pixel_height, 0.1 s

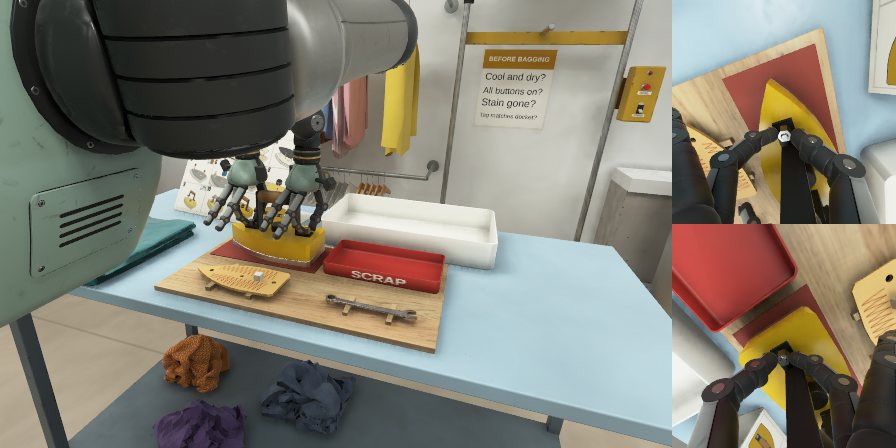R -59 322 845, 0 100 -1, -74 -1 -67, 12, tips 0 -16 145, 23 98 133, 0 14 147, -23 102 130. L -197 323 892, 1 100 0, 68 -1 74, 12, tips 0 16 145, 23 -102 130, 0 -14 147, -23 -100 131. Base. Camera 417, 1 35 94, 100 -3 0

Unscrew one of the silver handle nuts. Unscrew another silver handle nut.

R306224094500491500488t500503498i500504496m500494498r500499501 L250217094500491500488t500495497i500501501m500507497r500500499 B500500500
